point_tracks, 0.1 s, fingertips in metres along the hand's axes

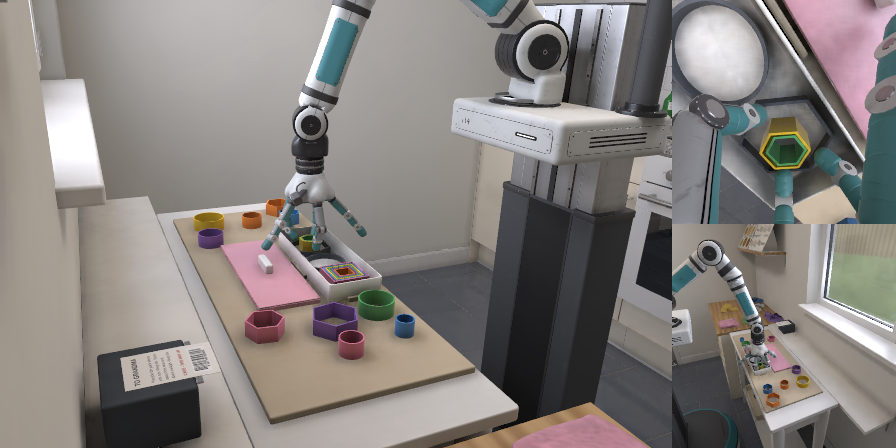R -57 31 1247, -2 94 33, -39 -31 86, 59, tips 0 -37 147, 109 -35 133, 22 31 147, -22 30 147, -109 -35 132. Base. Camera 496, 2 -94 -34
0: (308.8, 183.7, 1.207)
1: (315.4, 243.3, 1.213)
2: (302.5, 231.2, 1.281)
3 thumb: (0.000, -0.037, 0.147)
4 index: (0.109, -0.035, 0.133)
5 middle: (0.022, 0.031, 0.147)
6 ring: (-0.022, 0.030, 0.147)
7 little: (-0.109, -0.035, 0.132)
base: (0.000, 0.000, 0.000)

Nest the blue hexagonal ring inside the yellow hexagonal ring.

0: (308.8, 183.7, 1.207)
1: (315.6, 243.6, 1.211)
2: (302.2, 231.1, 1.282)
3 thumb: (0.000, -0.038, 0.147)
4 index: (0.112, -0.037, 0.129)
5 middle: (0.023, 0.032, 0.147)
6 ring: (-0.023, 0.031, 0.147)
7 little: (-0.112, -0.036, 0.130)
